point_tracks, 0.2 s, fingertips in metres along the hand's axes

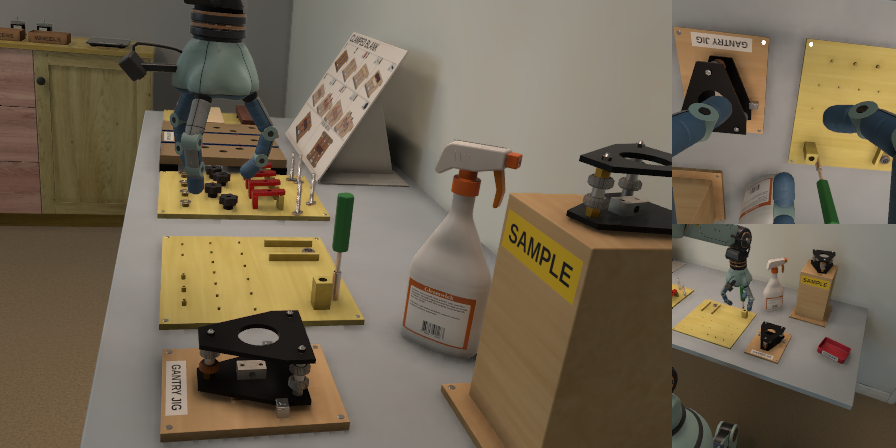R -144 -64 766, -10 93 34, 19 -32 93, 71, tips 0 -51 147, 35 20 143, -35 20 143. Base. Camera 440, 10 -93 -34
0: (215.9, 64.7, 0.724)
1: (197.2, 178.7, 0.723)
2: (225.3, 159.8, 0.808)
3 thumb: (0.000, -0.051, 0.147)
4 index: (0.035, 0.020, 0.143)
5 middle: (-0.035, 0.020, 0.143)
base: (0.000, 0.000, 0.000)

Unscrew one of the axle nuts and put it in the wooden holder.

0: (215.9, 64.7, 0.725)
1: (200.5, 176.6, 0.732)
2: (222.6, 161.6, 0.799)
3 thumb: (0.000, -0.040, 0.142)
4 index: (0.025, 0.014, 0.133)
5 middle: (-0.025, 0.014, 0.133)
base: (0.000, -0.001, 0.000)
